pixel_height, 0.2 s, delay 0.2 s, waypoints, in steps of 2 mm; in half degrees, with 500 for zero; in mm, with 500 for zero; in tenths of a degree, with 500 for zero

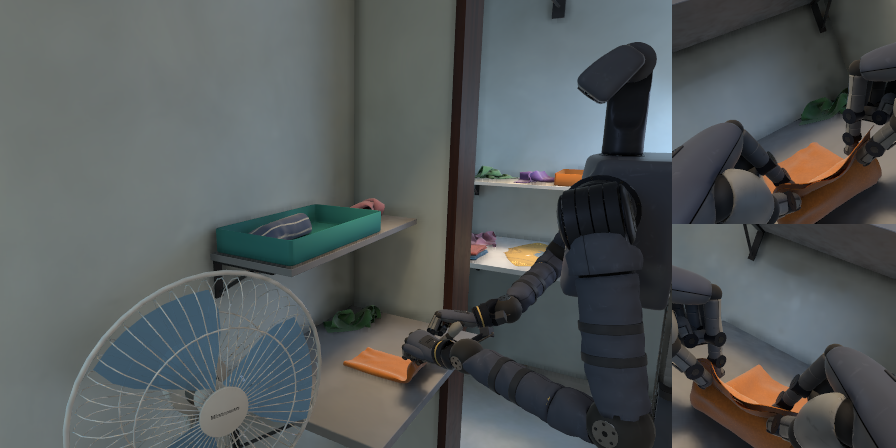R 251 583 1202, -58 81 -12, -79 -53 30, 0, tips 16 40 125, 18 53 126, 6 45 63, -10 43 56, -22 42 51. L 202 583 1128, -11 81 58, 60 52 -61, 0, tips 15 -40 125, 16 -54 126, 6 -45 63, -10 -43 56, -22 -42 51. Base. Camera 1419, 0 21 98, 100 0 0

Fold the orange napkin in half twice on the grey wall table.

R417335426494497482500t500514495i500484494m500500500r500500500l501499500 L402348426493502494500t502486495i503516493m500501501r500500500l501501501 B500500500
